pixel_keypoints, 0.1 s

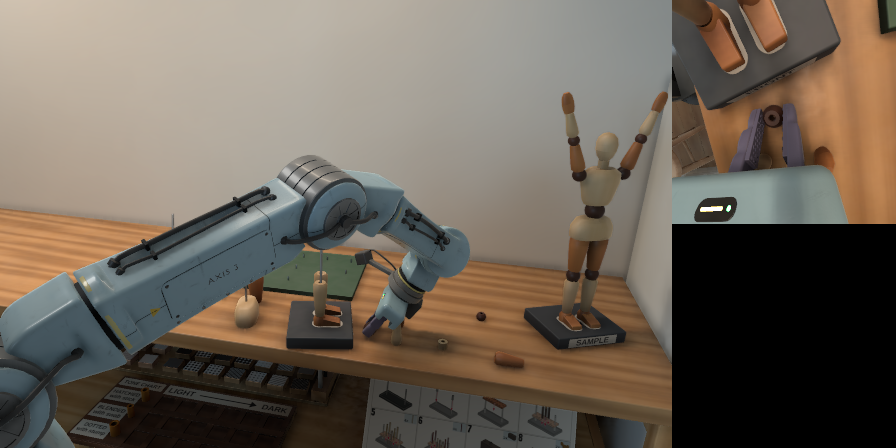R 68 183 1035, -57 71 40, 24 -33 91, 22. Camera 541, 2 -94 -34

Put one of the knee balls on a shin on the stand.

R575578499533651502537637497
